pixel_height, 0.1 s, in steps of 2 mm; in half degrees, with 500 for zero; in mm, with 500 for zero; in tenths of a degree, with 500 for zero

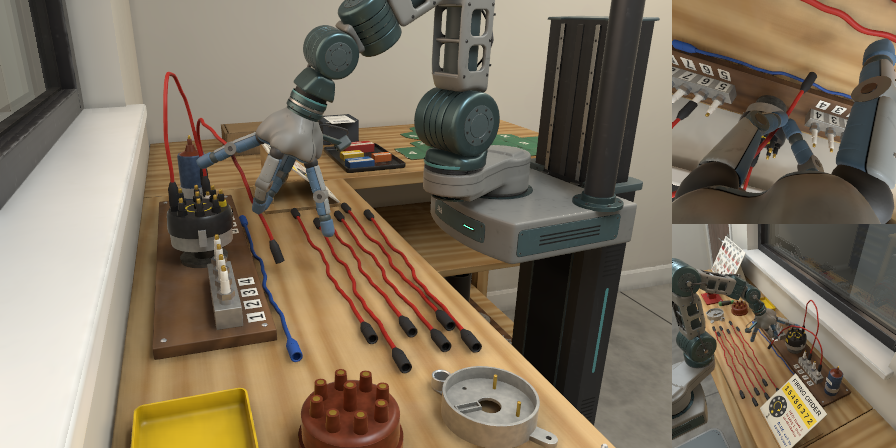R -126 302 896, -45 89 -3, -22 -14 -96, 0, tips 0 -5 159, 118 0 143, 0 9 160, -119 0 143. Base. Camera 1283, -1 36 93, 100 2 0

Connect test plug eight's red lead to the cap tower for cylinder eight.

R270209482500500500500t500511494i493500505m500483491r507500505 B500500500
